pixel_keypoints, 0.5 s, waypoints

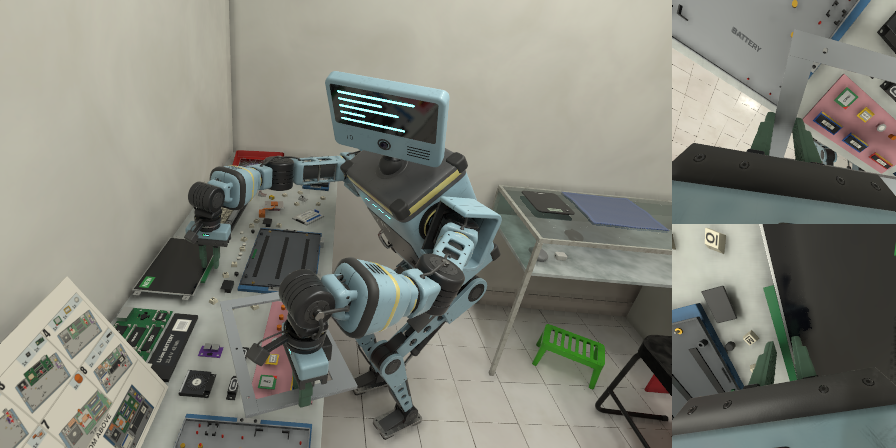R -357 111 1221, -9 87 48, -100 -10 -2, 23. L -61 297 762, -7 88 48, -36 -47 81, 26. Base. Camera 742, 9 -87 -48

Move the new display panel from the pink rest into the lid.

R372502501378558501371557501 L468672500463741487467754514 B500500500
